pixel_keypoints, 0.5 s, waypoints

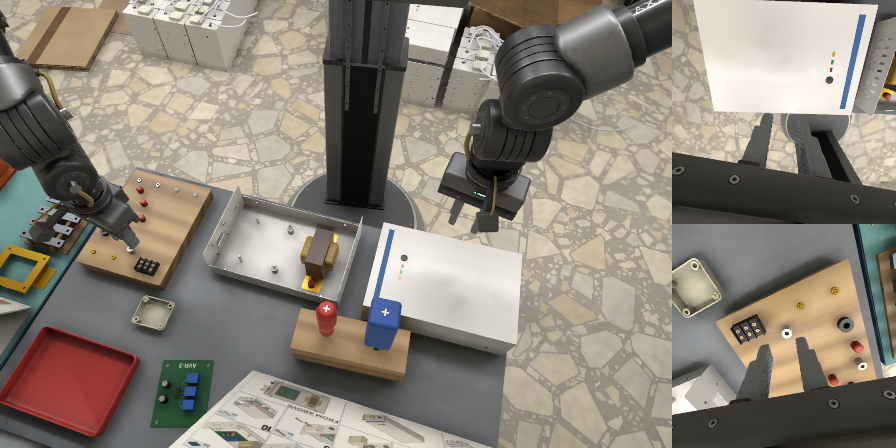R -390 25 808, 0 51 86, -88 -40 24, 28. L 207 -5 701, 0 50 86, -89 -39 22, 26. Base. Camera 794, 0 -51 -86

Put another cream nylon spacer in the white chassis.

R266485547304541541285526541 L650427500 B500500500
